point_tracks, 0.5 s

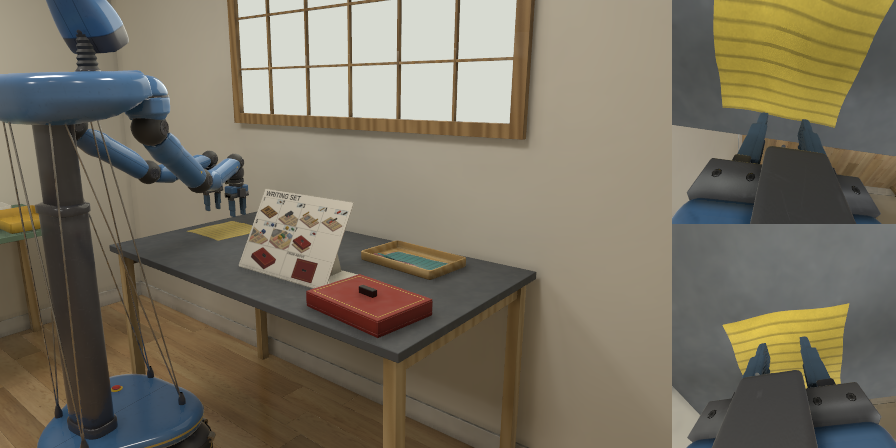R -430 -49 2496, 2 97 25, -68 19 -70, 45. L -567 -77 2619, 2 97 24, -68 19 -71, 45. Base. Camera 654, -2 -97 -25
0: (235.3, 185.0, 2.466)
1: (242.8, 210.6, 2.518)
2: (231.0, 213.2, 2.473)
10: (210.2, 180.5, 2.590)
11: (206.0, 207.4, 2.596)
12: (217.8, 205.1, 2.642)
base: (0.000, 0.000, 0.000)

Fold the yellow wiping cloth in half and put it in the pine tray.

0: (235.9, 195.7, 2.477)
1: (243.4, 221.0, 2.530)
2: (231.7, 223.8, 2.485)
10: (211.0, 190.6, 2.602)
11: (206.9, 217.4, 2.609)
12: (218.6, 214.9, 2.654)
